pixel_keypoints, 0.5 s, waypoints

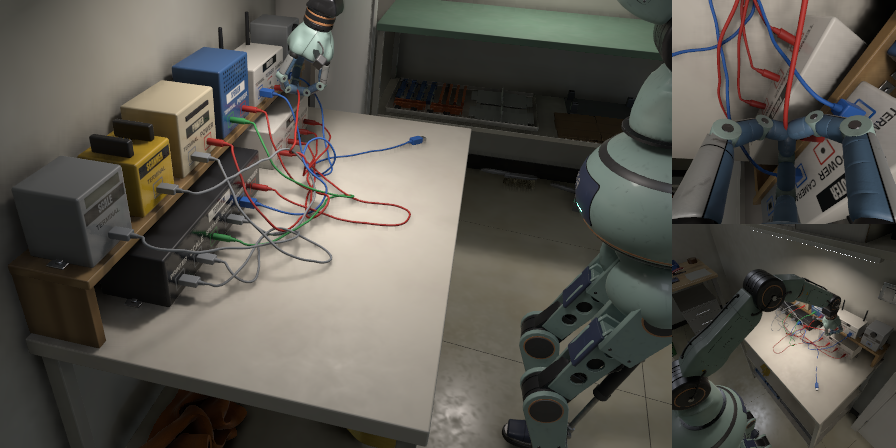R -83 -275 1226, -32 75 59, -90 -43 6, 0, tips 0 -2 134, 10 6 131, -4 6 135. Base. Camera 565, 4 -84 -54

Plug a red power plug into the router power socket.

R476217508465299508454291509t500514488i489493490m518486483
